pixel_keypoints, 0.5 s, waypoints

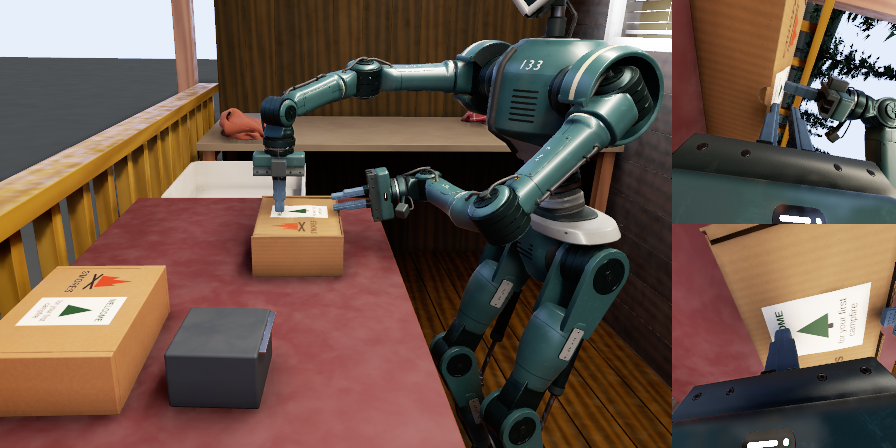R -126 -40 1251, -2 95 32, 100 0 5, 0. L 3 -50 1255, -99 17 1, -16 -93 -34, 14. Base. Camera 476, 1 -94 -33

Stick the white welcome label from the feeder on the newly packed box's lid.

R470388501459467500479468501 L570447500516447499519474501 B500500500
